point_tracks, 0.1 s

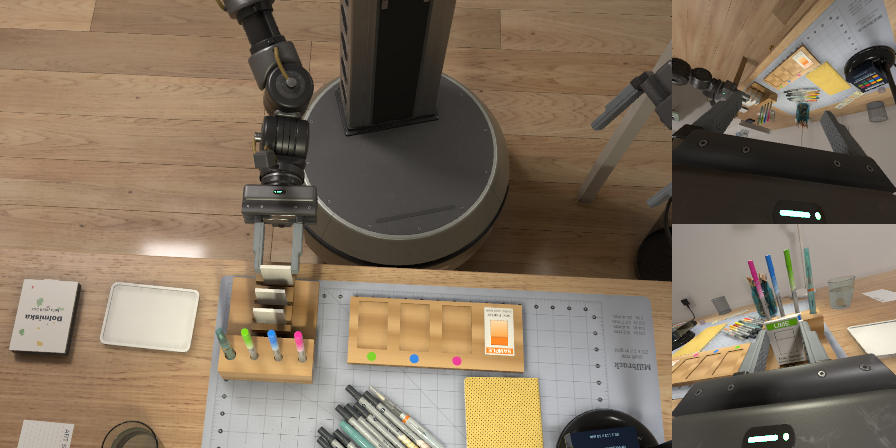R -88 60 1207, -3 92 -39, -100 -2 2, 43. L 365 -80 1011, -50 56 66, 45 82 -35, 110. Camera 1221, -1 -39 -92
0: (280.3, 189.7, 1.254)
1: (297.2, 263.7, 1.207)
2: (254.6, 262.7, 1.208)
10: (707.0, 93.8, 0.933)
11: (660.4, 200.6, 0.988)
12: (599.6, 117.7, 1.034)

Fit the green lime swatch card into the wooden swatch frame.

0: (289.3, 181.6, 1.222)
1: (315.7, 257.1, 1.188)
2: (275.9, 261.1, 1.188)
10: (707.2, 93.4, 0.933)
11: (660.5, 200.3, 0.988)
12: (599.7, 117.4, 1.034)
